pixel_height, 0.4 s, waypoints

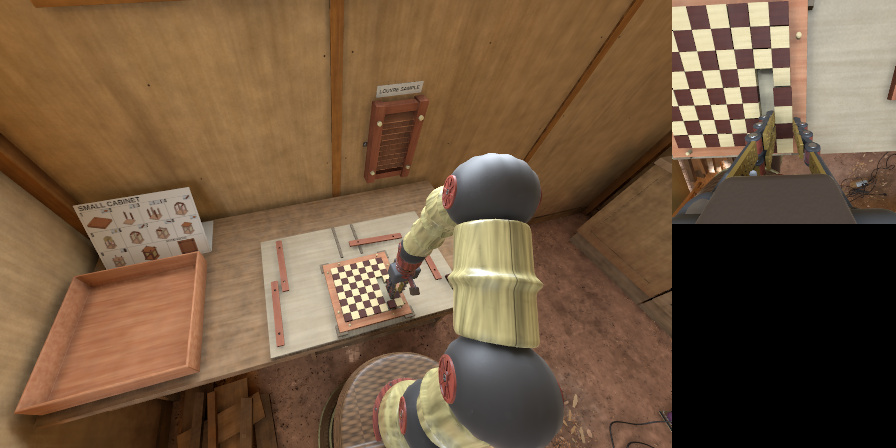R 225 895 410, 0 100 0, 97 0 25, 26. Base. Camera 970, 0 77 63, 100 0 0

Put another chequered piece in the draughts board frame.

R395290072500500500491 B500500500
